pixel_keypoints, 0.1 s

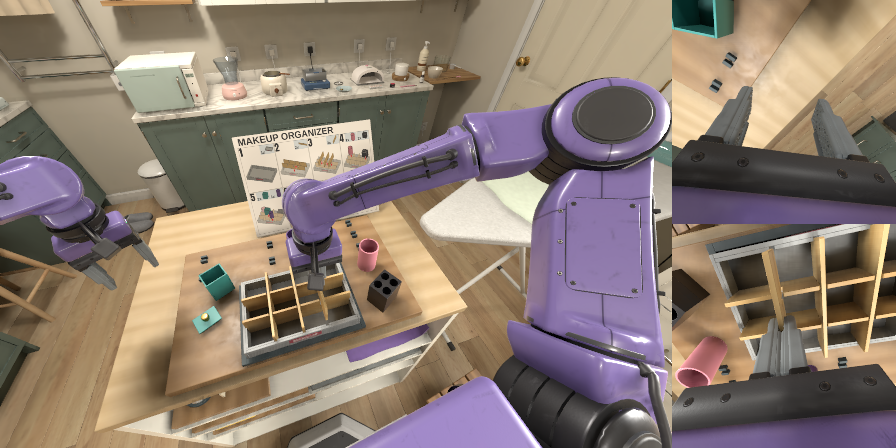R -40 117 523, 0 70 71, -96 21 -21, 4. L -415 94 495, 0 70 72, -72 50 -49, 66. Base. Camera 586, 0 -70 -71

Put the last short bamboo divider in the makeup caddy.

R478536533485586526477589529 L253507501 B500500500
